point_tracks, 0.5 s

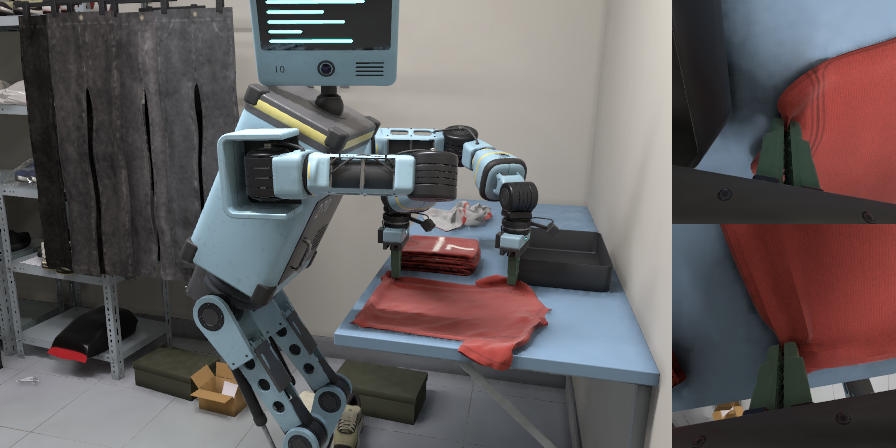R 152 122 1574, 1 97 24, -28 24 -93, 3. L 435 136 1529, 0 97 24, -48 22 -85, 4. Base. Camera 1361, 0 -97 -25
0: (395.7, 225.1, 1.545)
1: (395.8, 269.5, 1.585)
2: (394.1, 272.3, 1.563)
10: (514.9, 231.1, 1.499)
11: (510.4, 279.6, 1.518)
12: (512.6, 276.8, 1.539)
base: (0.000, 0.000, 0.000)

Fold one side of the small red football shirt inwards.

0: (396.6, 214.7, 1.548)
1: (396.6, 259.4, 1.587)
2: (395.0, 262.0, 1.567)
10: (515.8, 220.0, 1.499)
11: (511.7, 268.6, 1.519)
12: (512.9, 265.9, 1.539)
